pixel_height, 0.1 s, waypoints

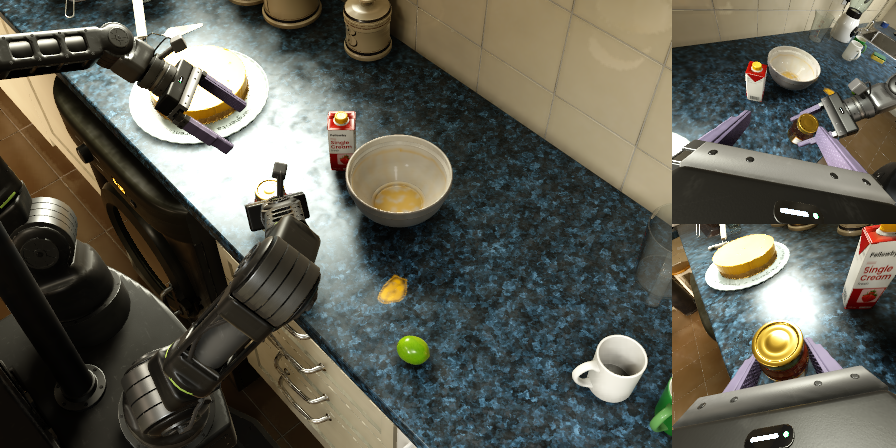R -187 1238 1038, -19 68 71, 96 0 26, 69. L -251 1093 1117, 74 66 -14, -13 -6 -99, 110. Camera 1281, -4 78 62, 100 5 0

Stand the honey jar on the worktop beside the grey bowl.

R271200051500501501490 L231124189500500500500
